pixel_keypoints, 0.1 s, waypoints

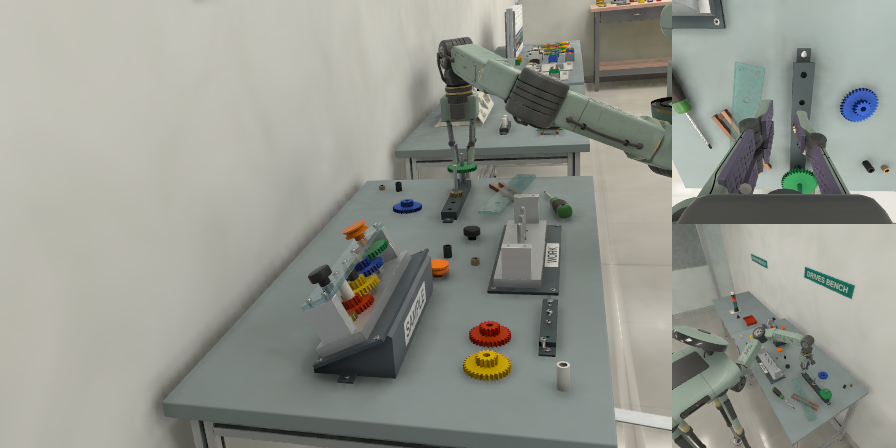R 310 -166 1696, 12 94 31, -94 1 33, 24. Base. Camera 568, -11 -94 -32

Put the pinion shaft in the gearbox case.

R615319536626388536609390536 B500500500
